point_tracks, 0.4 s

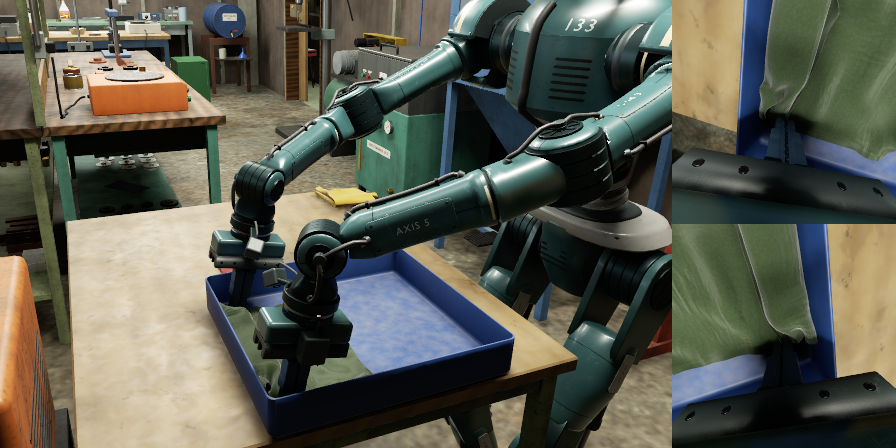R -163 132 1008, -21 93 29, -89 -6 -45, 2. L -61 224 781, -21 93 28, 90 8 43, 2. Base. Camera 518, 2 -93 -37
0: (249.0, 235.6, 0.973)
1: (242.8, 302.9, 1.013)
2: (230.2, 302.8, 1.003)
10: (306.2, 314.5, 0.747)
11: (295.4, 397.7, 0.786)
12: (279.6, 398.5, 0.776)
base: (0.000, 0.000, 0.000)

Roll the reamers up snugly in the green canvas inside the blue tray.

0: (249.2, 235.3, 0.976)
1: (244.7, 301.9, 1.018)
2: (231.4, 302.0, 1.008)
10: (307.7, 315.2, 0.744)
11: (299.7, 398.7, 0.783)
12: (283.0, 400.0, 0.773)
